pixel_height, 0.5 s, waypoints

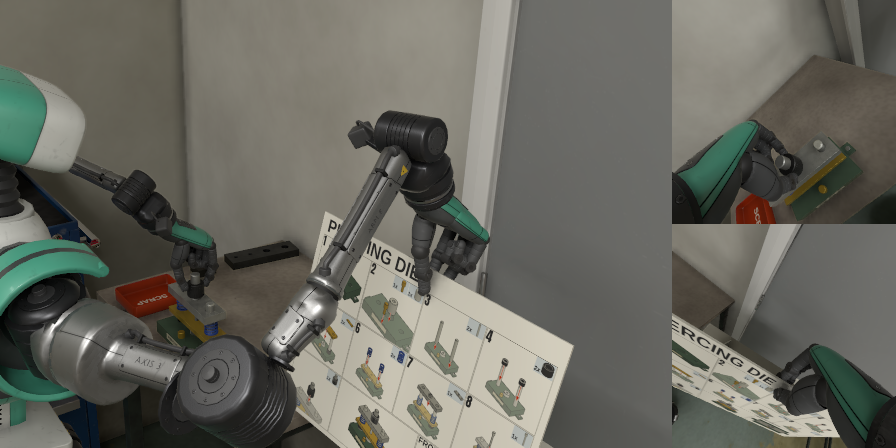R 138 504 931, -14 98 -12, 79 18 59, 0, tips 16 39 124, 25 50 126, 7 51 124, -10 43 56, -22 42 51. L -236 774 1405, -2 100 1, -87 -1 -49, 14, tips 16 -26 124, 15 -67 125, 6 -44 67, -10 -40 59, -21 -40 54. Base. Camera 907, 2 42 91, 100 -4 0

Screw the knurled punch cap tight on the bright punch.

R429282405t509536480i492479489m497486491r500499500l501498501 L194282133499603500486t500483495i502517495m500499497r499498497l500499498 B500500500
